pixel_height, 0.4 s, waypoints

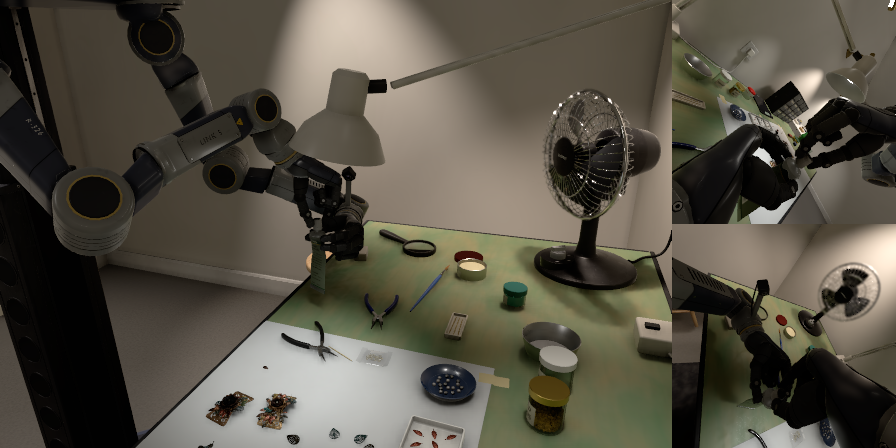R -46 324 887, -2 100 -3, 89 3 45, 5, tips 16 32 124, 16 60 125, 7 44 67, -10 42 60, -22 40 55. L -45 365 887, -71 -5 -70, -70 0 71, 26, tips 15 -25 124, 24 -66 125, 6 -66 125, -10 -43 56, -22 -42 51. Camera 518, -1 35 94, 100 4 0

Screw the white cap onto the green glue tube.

R317218194500500500505t492497500i508503500m500500503r500500504l500500502 L319239153500500500485t502483496i499508498m500508497r500500500l501501501
